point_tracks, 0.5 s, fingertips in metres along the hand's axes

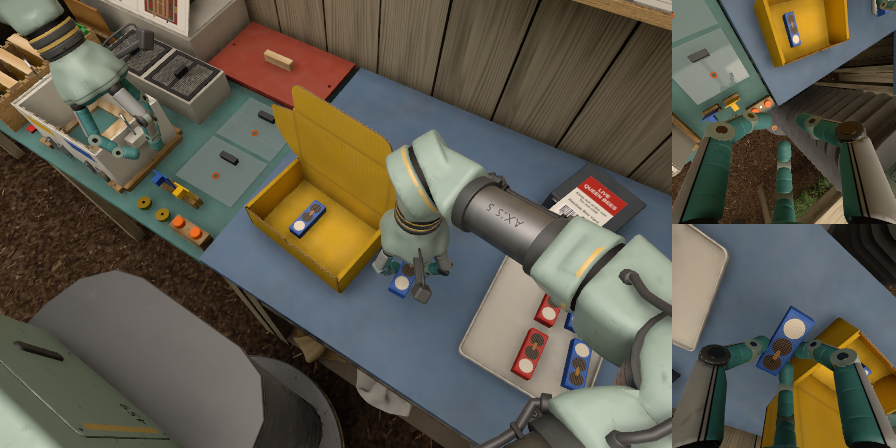R 111 60 649, 6 47 88, -86 -42 28, 27, tips 0 -27 147, 14 12 144, -15 12 144. L -289 -127 631, 38 65 66, 78 16 -60, 34, tips 0 25 147, 21 -12 147, -22 -13 147. Base. Camera 1524, -5 -47 -88
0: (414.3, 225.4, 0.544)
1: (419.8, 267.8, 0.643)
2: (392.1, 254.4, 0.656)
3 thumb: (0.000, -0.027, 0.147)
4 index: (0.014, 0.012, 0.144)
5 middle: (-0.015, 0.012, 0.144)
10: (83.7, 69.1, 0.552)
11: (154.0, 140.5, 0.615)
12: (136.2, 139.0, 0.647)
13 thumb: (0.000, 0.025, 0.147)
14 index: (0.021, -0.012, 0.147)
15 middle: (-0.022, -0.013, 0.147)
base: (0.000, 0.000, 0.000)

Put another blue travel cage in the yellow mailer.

0: (326.1, 178.2, 0.594)
1: (338.6, 223.2, 0.695)
2: (323.8, 212.6, 0.706)
3 thumb: (0.000, -0.017, 0.144)
4 index: (0.010, 0.006, 0.142)
5 middle: (-0.011, 0.006, 0.142)
10: (83.2, 69.0, 0.552)
11: (153.7, 140.3, 0.615)
12: (135.7, 138.9, 0.647)
14 index: (0.022, -0.013, 0.147)
15 middle: (-0.023, -0.013, 0.147)
